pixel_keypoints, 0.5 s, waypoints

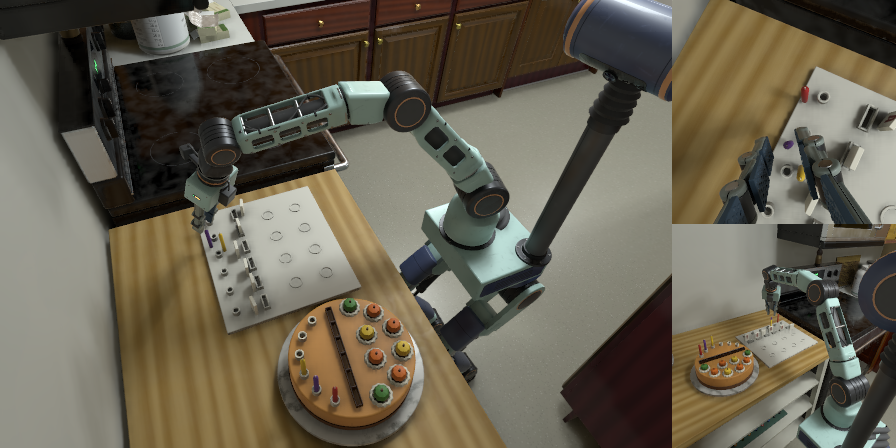R -306 -9 1029, -34 49 80, 45 -66 60, 26. Base. Camera 1759, 1 -66 -75

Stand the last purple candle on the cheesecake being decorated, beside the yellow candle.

R378469531367517530377501525 B500500500
